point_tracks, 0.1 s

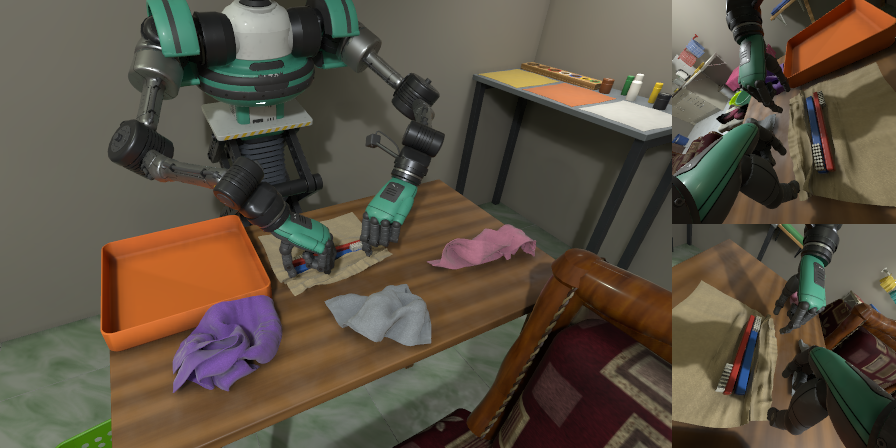R -48 84 751, -1 83 55, 99 -8 13, 31, tips 15 15 124, 15 78 125, 6 44 74, -10 40 66, -22 40 59. L 84 39 820, -1 82 57, 64 -43 64, 26, tips 15 -19 124, 15 -76 125, 7 -43 74, -10 -40 66, -21 -39 60. Base. Camera 541, 1 -83 -56
0: (307.3, 213.5, 0.684)
1: (295.3, 269.8, 0.747)
2: (323.0, 267.2, 0.754)
3: (0.015, 0.015, 0.124)
4: (0.015, 0.078, 0.125)
5: (0.006, 0.044, 0.074)
6: (-0.010, 0.040, 0.066)
7: (-0.022, 0.040, 0.059)
10: (381.2, 190.7, 0.752)
11: (382.9, 237.2, 0.834)
12: (370.0, 247.7, 0.805)
13: (0.015, -0.019, 0.124)
14: (0.015, -0.076, 0.125)
15: (0.007, -0.043, 0.074)
16: (-0.010, -0.040, 0.066)
17: (-0.021, -0.039, 0.060)
base: (0.000, 0.000, 0.000)

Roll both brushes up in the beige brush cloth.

0: (307.9, 215.3, 0.686)
1: (295.8, 272.5, 0.746)
2: (323.6, 267.6, 0.758)
3: (0.015, 0.014, 0.124)
4: (0.015, 0.080, 0.125)
6: (-0.010, 0.041, 0.065)
7: (-0.021, 0.040, 0.059)
10: (381.2, 192.7, 0.752)
11: (384.4, 238.9, 0.835)
12: (368.4, 249.5, 0.806)
13: (0.015, -0.015, 0.124)
14: (0.015, -0.078, 0.125)
16: (-0.010, -0.041, 0.066)
